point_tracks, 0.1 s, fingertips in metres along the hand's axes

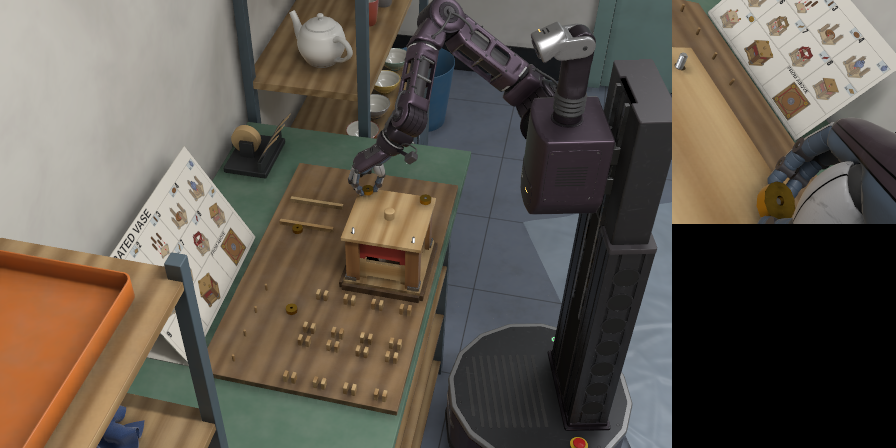R 75 -81 2000, 5 74 67, -100 9 -3, 19, tips 12 24 104, 20 56 105, 5 55 105, -8 35 48, -18 34 44. Base. Camera 1468, -4 -74 -67
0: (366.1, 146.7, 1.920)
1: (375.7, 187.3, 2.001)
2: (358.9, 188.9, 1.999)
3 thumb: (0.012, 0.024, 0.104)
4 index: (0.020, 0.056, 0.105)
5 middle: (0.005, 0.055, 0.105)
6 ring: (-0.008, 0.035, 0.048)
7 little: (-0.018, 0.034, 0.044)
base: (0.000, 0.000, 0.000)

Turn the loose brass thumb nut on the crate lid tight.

0: (366.0, 146.8, 1.918)
1: (371.8, 189.5, 1.994)
2: (362.1, 187.1, 2.002)
3 thumb: (0.014, 0.034, 0.101)
4 index: (0.019, 0.049, 0.103)
5 middle: (0.005, 0.052, 0.104)
